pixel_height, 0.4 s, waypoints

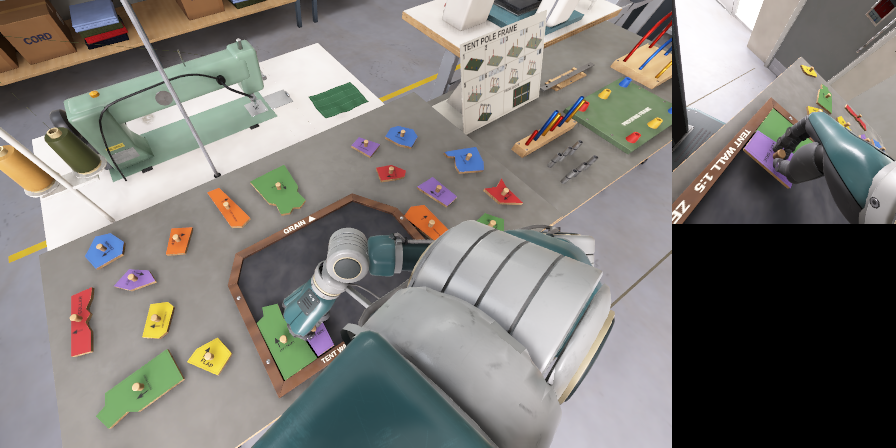R -52 647 130, 1 100 -1, -78 0 -62, 4, tips 15 35 124, 24 55 126, 7 52 125, -10 43 56, -22 42 51. Base. Head -44 59. Camera 697, 0 86 51, 100 0 0

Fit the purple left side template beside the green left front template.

R311327034500500500496t503508498i498491497m500500500r500500500l501500500 B500500500
